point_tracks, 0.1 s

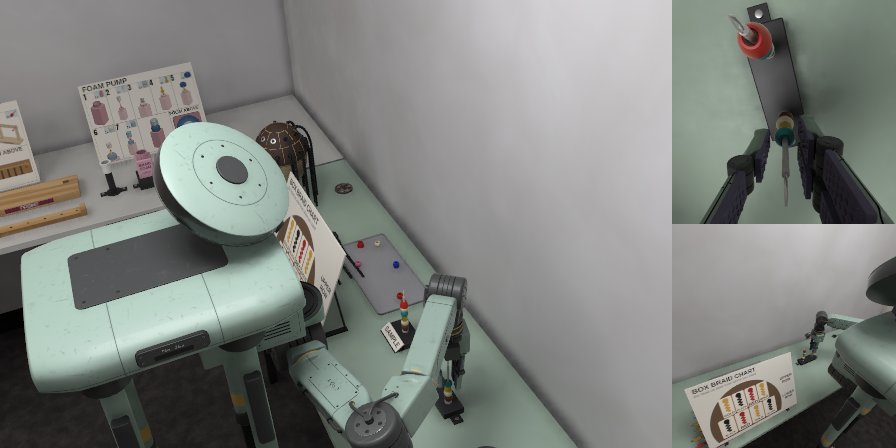R 244 336 1624, 9 82 57, 99 -13 4, 25. Base. Camera 2096, -9 -82 -57
0: (446.6, 336.8, 1.555)
1: (436.6, 378.3, 1.623)
2: (456.8, 375.5, 1.625)
base: (0.000, 0.000, 0.000)

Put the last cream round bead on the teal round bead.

0: (446.6, 336.7, 1.555)
1: (435.6, 378.4, 1.623)
2: (457.8, 375.2, 1.624)
